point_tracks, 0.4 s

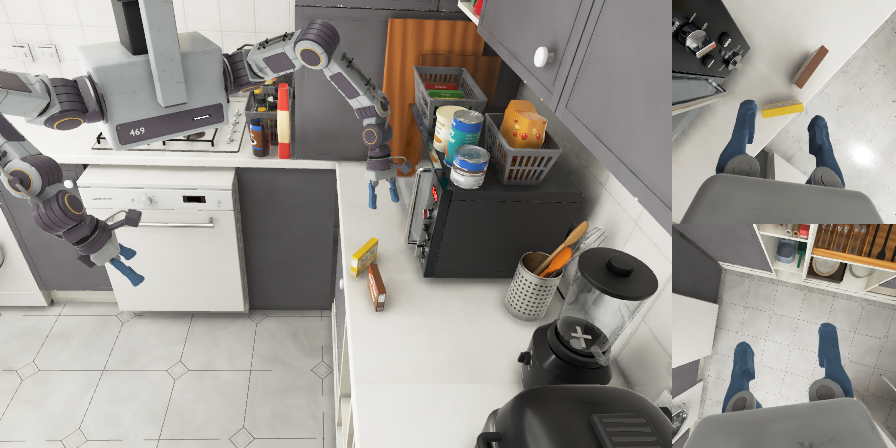R -403 84 932, 40 58 71, 48 53 -70, 72. L 128 -62 1255, 13 94 33, -86 27 -44, 58. Base. Camera 957, 5 -79 -61
0: (84.4, 230.6, 0.847)
1: (127.3, 252.0, 0.964)
2: (135.6, 279.4, 0.900)
10: (378.5, 155.4, 1.216)
11: (370.9, 203.3, 1.238)
12: (394.6, 196.0, 1.272)
base: (0.000, 0.000, 0.000)

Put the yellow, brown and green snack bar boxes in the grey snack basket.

0: (84.3, 230.6, 0.847)
1: (127.3, 252.0, 0.964)
2: (135.6, 279.4, 0.900)
10: (377.0, 192.3, 1.232)
11: (364.0, 237.5, 1.258)
12: (391.6, 234.3, 1.274)
